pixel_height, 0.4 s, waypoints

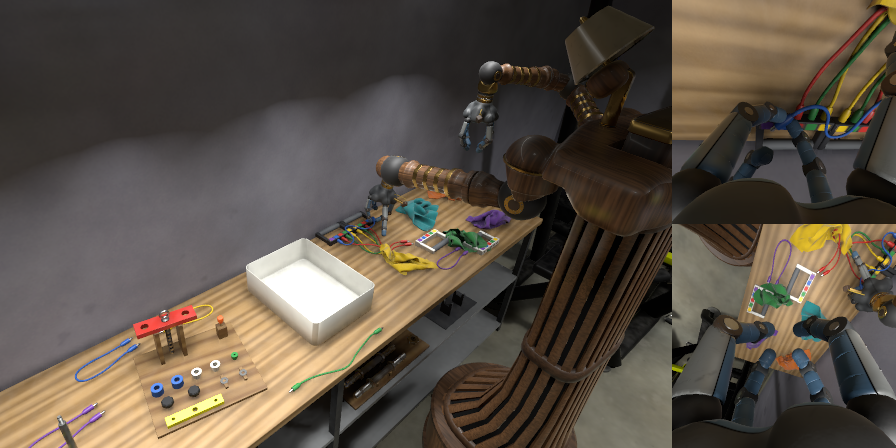R 583 683 1678, 0 100 0, -41 0 91, 44, tips 0 -32 178, 31 0 179, 0 31 178, -32 0 179. L 241 1119 1794, -20 98 0, 16 3 -99, 163, tips 0 148 155, 10 2 175, 0 -34 132, -18 0 181. Base. Camera 1170, 3 54 84, 100 -5 0

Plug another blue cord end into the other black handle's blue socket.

R473145486500500500501t500500500i500500500m500500500r500500500 L376219051500466497499t500500500i487499492m500500500r517501491 B500500500
